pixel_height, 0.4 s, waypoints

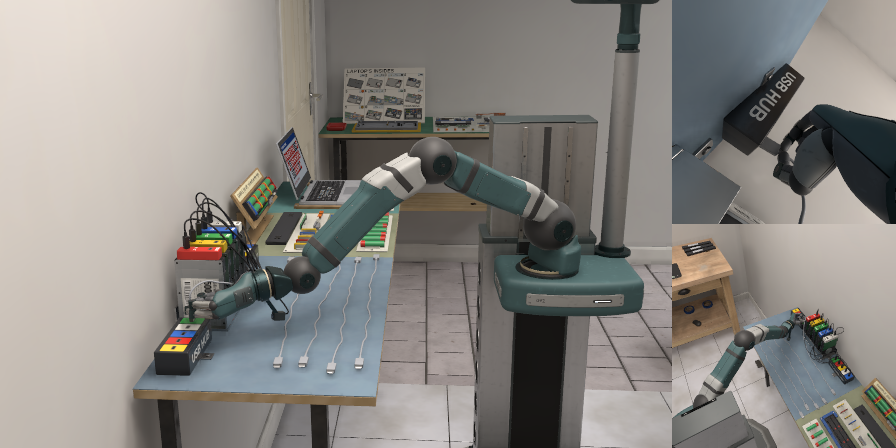R -310 598 1453, -95 12 30, -30 -1 -95, 0, tips 15 37 107, 19 52 108, 6 45 63. Base. Camera 681, -1 29 96, 100 2 0

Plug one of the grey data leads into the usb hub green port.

R187314061500500499500t505515492i503486490m500500501
